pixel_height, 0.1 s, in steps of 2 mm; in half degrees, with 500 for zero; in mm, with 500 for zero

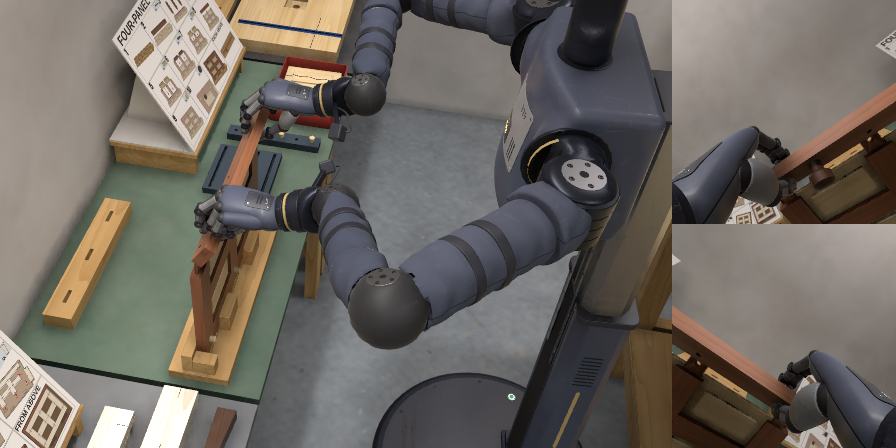R -95 1002 1232, -55 83 10, -82 -56 15, 14, tips 14 30 124, 23 59 125, 6 59 126, -10 43 56, -22 42 51. L -141 1002 978, -55 83 10, 82 56 -14, 14, tips 14 -31 125, 24 -60 125, 6 -61 125, -10 -43 56, -22 -42 51. Camera 2125, 4 71 71, 100 -5 0

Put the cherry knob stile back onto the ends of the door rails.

R252130559500500499486t500516495i499494498m499492497r500499501l500500500 L213229559500501499486t501485496i498510496m500504498r500500500l500500500
